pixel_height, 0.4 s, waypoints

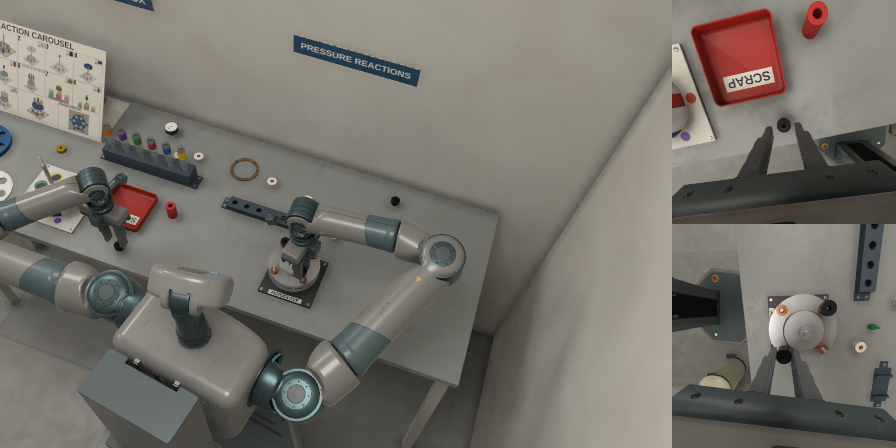R 3 1489 858, 0 100 0, 49 0 87, 27. L -532 1568 984, 0 100 0, 92 0 -39, 40. Base. Camera 1623, 5 83 56, 100 -6 0

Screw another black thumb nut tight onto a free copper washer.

R302272124500500500484 L115238055 B500500500
